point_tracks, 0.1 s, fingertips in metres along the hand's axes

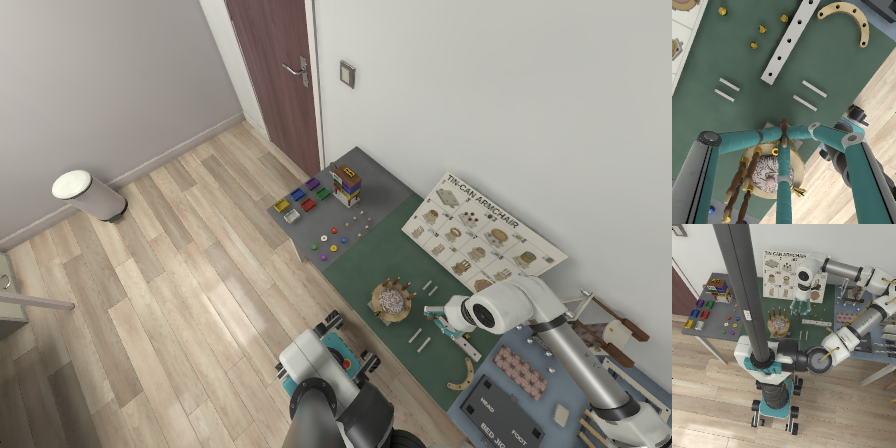R 302 281 728, -3 41 91, -73 61 -31, 8, tips 0 -10 199, 9 5 199, -10 6 200. Base. Camera 1772, -1 -45 -89
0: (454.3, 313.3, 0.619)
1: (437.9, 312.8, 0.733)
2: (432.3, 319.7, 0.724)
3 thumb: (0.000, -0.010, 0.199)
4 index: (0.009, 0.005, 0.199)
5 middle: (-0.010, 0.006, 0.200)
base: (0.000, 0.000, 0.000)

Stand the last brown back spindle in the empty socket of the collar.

0: (437.4, 302.7, 0.620)
1: (422.0, 304.3, 0.733)
2: (417.9, 309.1, 0.727)
3 thumb: (0.000, -0.006, 0.197)
4 index: (0.004, 0.002, 0.197)
5 middle: (-0.004, 0.003, 0.198)
